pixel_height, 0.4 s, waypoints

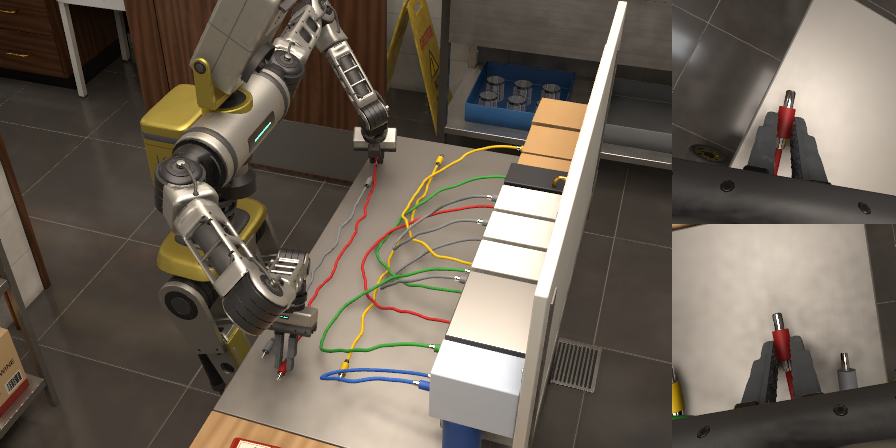R -155 1280 1182, -13 90 -41, -96 0 29, 14. L 60 1280 1918, 4 90 43, 99 0 -11, 14. Base. Camera 1297, -2 62 79, 100 4 0

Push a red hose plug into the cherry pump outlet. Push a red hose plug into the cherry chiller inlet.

R319341097500477500486 L404132129485541491486 B500500500
